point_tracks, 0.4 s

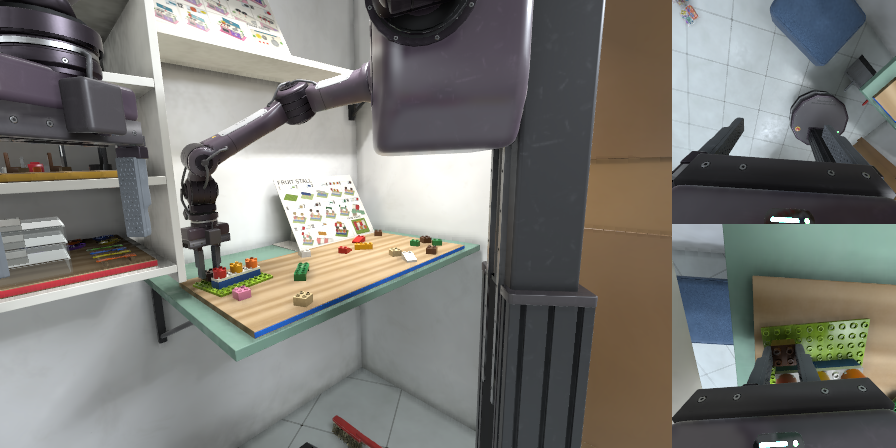R -325 122 839, 3 98 18, 61 -16 77, 30. L -203 11 257, 4 98 18, 19 -18 97, 110. Base. Camera 308, -4 -98 -17
0: (203.6, 224.6, 0.818)
1: (199.3, 273.2, 0.820)
2: (217.2, 267.9, 0.859)
10: (48.6, 74.9, 0.236)
11: (140.6, 222.2, 0.320)
12: (-25.6, 261.0, 0.194)
base: (0.000, 0.000, 0.000)

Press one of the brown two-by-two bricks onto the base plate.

0: (203.4, 227.1, 0.818)
1: (204.6, 274.0, 0.832)
2: (211.8, 271.8, 0.847)
10: (48.0, 75.1, 0.236)
11: (140.2, 222.4, 0.320)
12: (-26.2, 261.3, 0.194)
